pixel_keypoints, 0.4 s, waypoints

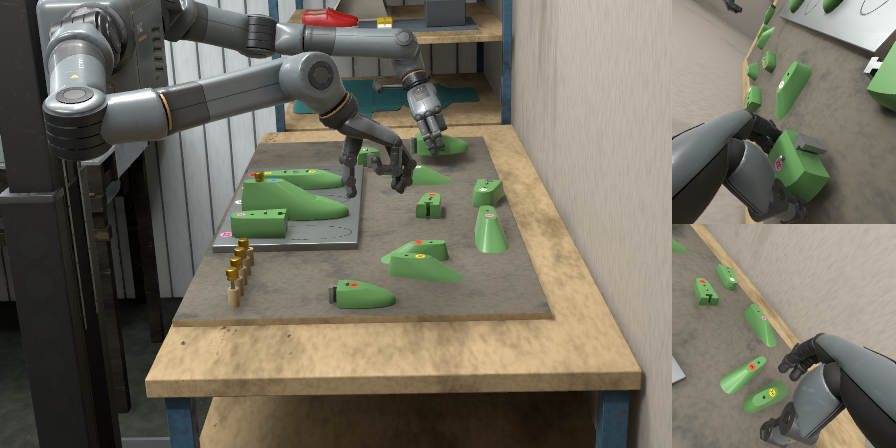R 64 -63 1615, 5 95 32, 95 -14 27, 63, tips 16 6 124, 27 86 125, 6 86 124, -13 40 67. L 228 -189 2297, 38 87 32, -6 -32 94, 60, tips 16 -6 124, 27 -84 125, 6 -81 124, -13 -42 57. Base. Camera 634, -4 -95 -32

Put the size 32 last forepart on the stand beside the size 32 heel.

R534334500514445500562436500t500499500i500500500m500500500r500500499 L557282452574350450578360455t501480499i499510500m500510498r500501500 B500500500
